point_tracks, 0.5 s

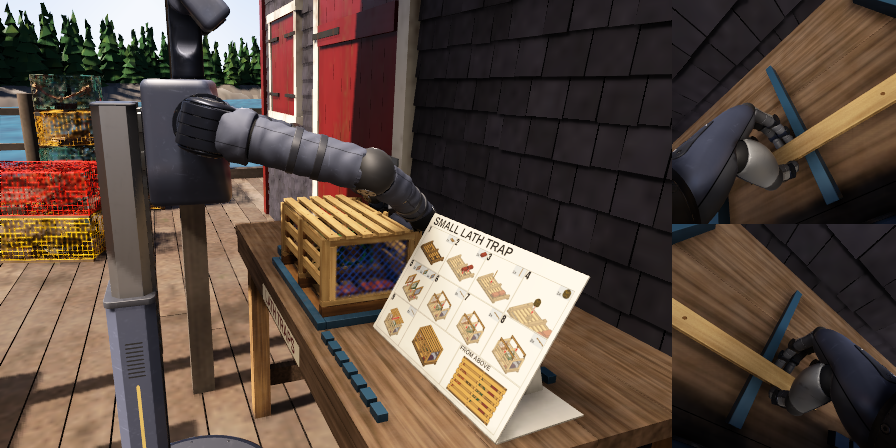R 298 161 1350, -6 96 25, 94 -3 35, 24, tips 15 25 124, 24 64 125, 6 65 125, -10 40 66, -21 39 59. L 205 90 1598, -7 96 26, -94 2 -34, 21, tips 15 -28 124, 24 -64 125, 6 -64 125, -10 -40 64, -21 -39 57. Base. Camera 545, 2 -96 -27
0: (450.0, 239.8, 1.320)
1: (437.5, 282.5, 1.342)
2: (451.5, 281.4, 1.358)
3: (0.015, 0.025, 0.124)
4: (0.024, 0.064, 0.125)
5: (0.006, 0.065, 0.125)
6: (-0.010, 0.040, 0.066)
7: (-0.021, 0.039, 0.059)
10: (402.5, 214.9, 1.567)
11: (392.9, 251.2, 1.591)
12: (404.3, 250.6, 1.605)
13: (0.015, -0.028, 0.124)
14: (0.024, -0.064, 0.125)
15: (0.006, -0.064, 0.125)
16: (-0.010, -0.040, 0.064)
17: (-0.021, -0.039, 0.057)
base: (0.000, 0.000, 0.000)

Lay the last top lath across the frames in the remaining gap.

0: (449.9, 239.9, 1.320)
1: (440.4, 282.3, 1.346)
2: (448.5, 281.7, 1.355)
3: (0.017, 0.046, 0.118)
4: (0.023, 0.055, 0.122)
5: (0.006, 0.053, 0.121)
6: (-0.010, 0.040, 0.061)
7: (-0.020, 0.040, 0.055)
10: (402.5, 214.8, 1.567)
11: (395.0, 251.1, 1.594)
12: (402.3, 250.7, 1.602)
13: (0.017, -0.048, 0.118)
14: (0.022, -0.054, 0.123)
15: (0.005, -0.054, 0.121)
16: (-0.009, -0.040, 0.058)
17: (-0.020, -0.039, 0.053)
